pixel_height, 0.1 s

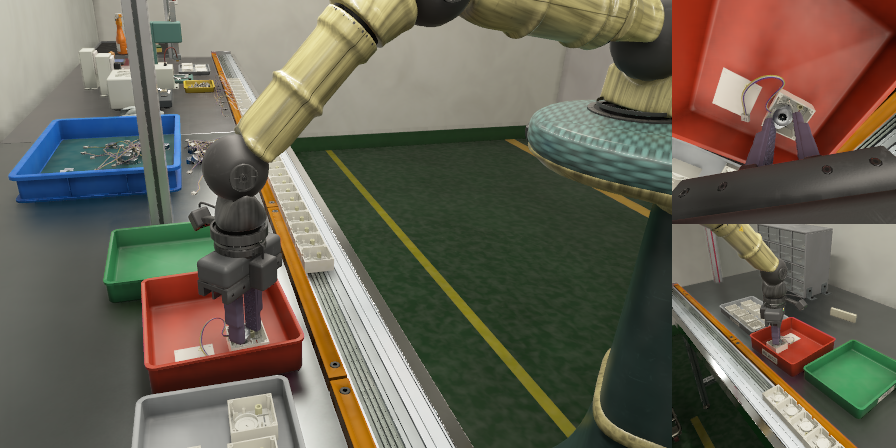R -113 436 603, 0 100 0, 50 0 87, 23. Camera 476, 1 42 91, 100 -2 0

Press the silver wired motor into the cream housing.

R244327039500507500496
